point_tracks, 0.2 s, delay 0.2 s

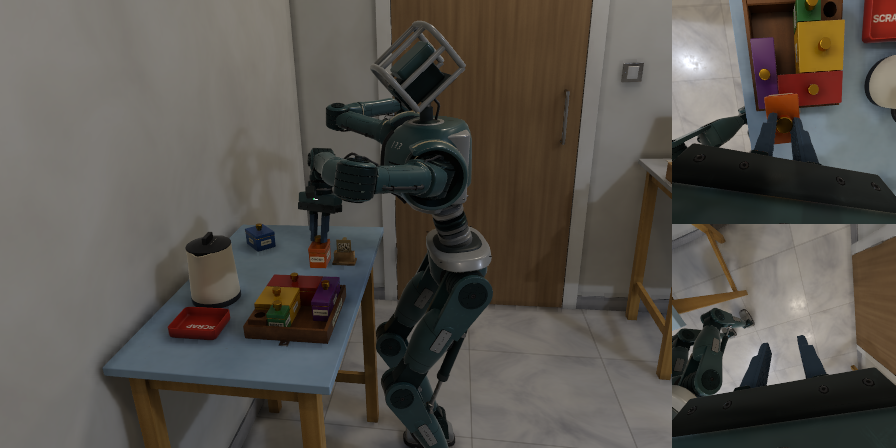R 276 -276 2197, 6 93 36, 28 -36 89, 37. L -46 36 1475, -4 98 18, -87 -12 47, 21. Base. Camera 745, -6 -93 -36
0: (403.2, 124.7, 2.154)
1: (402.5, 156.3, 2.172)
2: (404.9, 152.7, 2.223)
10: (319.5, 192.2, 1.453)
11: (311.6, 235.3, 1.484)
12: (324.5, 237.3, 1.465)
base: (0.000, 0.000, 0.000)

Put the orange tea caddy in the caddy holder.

0: (403.2, 124.8, 2.154)
1: (402.6, 156.3, 2.172)
2: (405.0, 152.7, 2.223)
10: (305.7, 205.3, 1.382)
11: (300.8, 250.9, 1.409)
12: (307.4, 252.1, 1.399)
